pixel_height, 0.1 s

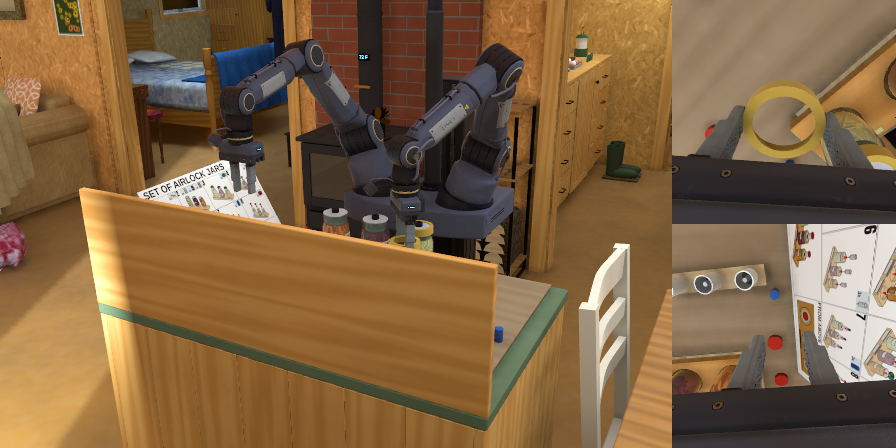R -253 533 1712, 0 100 0, -85 0 52, 36. L 146 639 1571, 0 100 -1, -17 1 99, 72. Base. Camera 783, -1 35 94, 100 3 0

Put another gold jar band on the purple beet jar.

R243187250500500500500 L397223176500491500490 B500500500
